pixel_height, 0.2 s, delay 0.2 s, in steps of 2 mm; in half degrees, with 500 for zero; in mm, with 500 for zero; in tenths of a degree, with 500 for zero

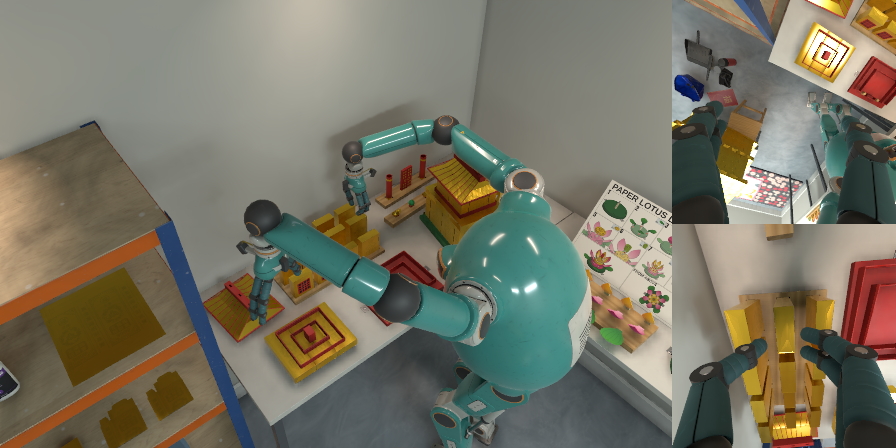R -1 1349 1426, 1 100 -1, 58 -2 -82, 36, tips 0 -27 145, 12 26 146, -12 26 146. L -182 994 781, 0 100 0, 53 0 85, 126, tips 0 75 145, 12 -74 147, -12 -74 147. Base. Camera 2268, -4 71 71, 100 5 0

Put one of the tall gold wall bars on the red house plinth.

R355208454500499501504t500498500i500503500m500503500 L277292637 B500500500
